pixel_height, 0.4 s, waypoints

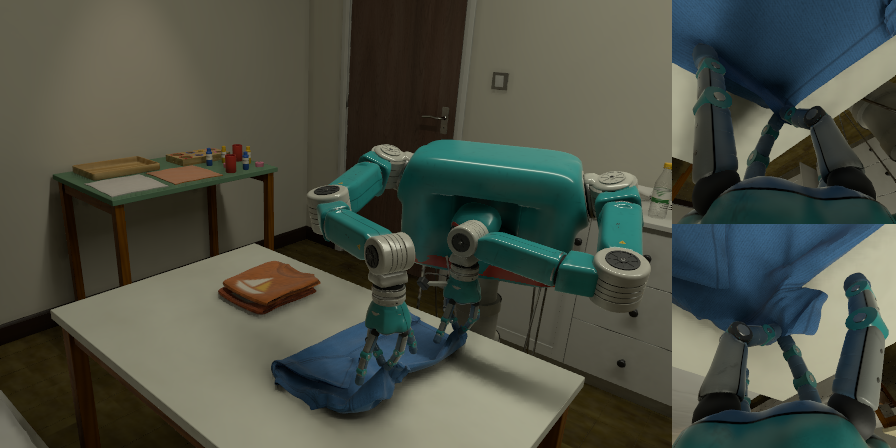R 113 566 848, 4 100 -7, 70 -8 -71, 0, tips 0 -13 121, 76 0 122, 0 -1 123, -75 0 122. L 294 609 1063, 1 100 0, -70 1 71, 0, tips 0 3 122, 81 0 120, 0 -7 124, -75 0 122. Base. Camera 655, 1 33 94, 100 -3 0

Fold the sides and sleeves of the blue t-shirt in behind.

R380355095498501498500t500516490i500500500m500474479r499500500 L454323050498501498500t500484488i504500497m500529477r500500500 B500500500
